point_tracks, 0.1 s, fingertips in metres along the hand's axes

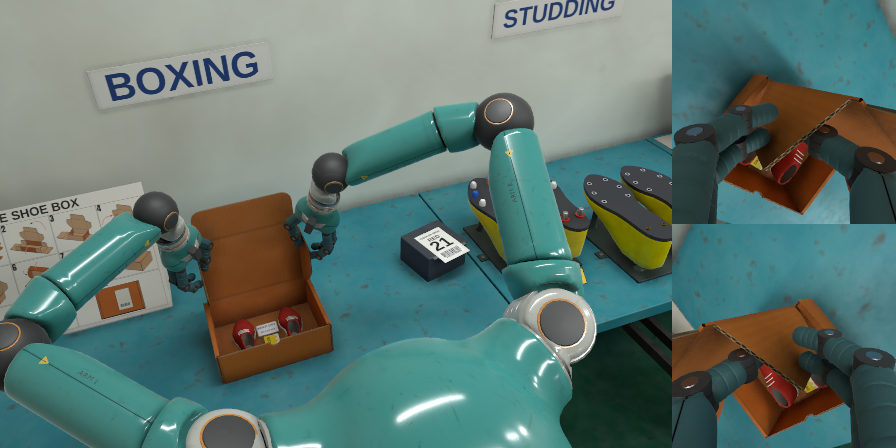R -61 44 1203, -23 57 79, 89 45 -7, 19, tips 0 -19 146, 12 15 146, -12 19 146. L -274 97 1154, 10 49 87, 48 -79 39, 15, tips 0 17 145, 12 -13 145, -12 -19 146. Base. Camera 949, -6 -80 -59
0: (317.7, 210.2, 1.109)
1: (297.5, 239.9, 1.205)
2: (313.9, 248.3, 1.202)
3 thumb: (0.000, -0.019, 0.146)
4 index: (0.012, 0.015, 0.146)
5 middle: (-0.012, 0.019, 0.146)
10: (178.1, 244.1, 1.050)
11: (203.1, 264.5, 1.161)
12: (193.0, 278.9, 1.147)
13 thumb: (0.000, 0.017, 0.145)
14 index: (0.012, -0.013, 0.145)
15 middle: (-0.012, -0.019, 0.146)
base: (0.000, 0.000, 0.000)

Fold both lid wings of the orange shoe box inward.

0: (320.9, 222.8, 1.097)
1: (301.5, 250.3, 1.195)
2: (310.3, 254.3, 1.196)
3 thumb: (0.000, -0.005, 0.140)
4 index: (0.012, 0.006, 0.142)
5 middle: (-0.012, 0.006, 0.142)
10: (182.1, 257.4, 1.040)
11: (205.7, 275.0, 1.151)
12: (199.4, 283.1, 1.146)
13 thumb: (0.000, 0.008, 0.141)
14 index: (0.012, -0.009, 0.143)
15 middle: (-0.012, -0.010, 0.143)
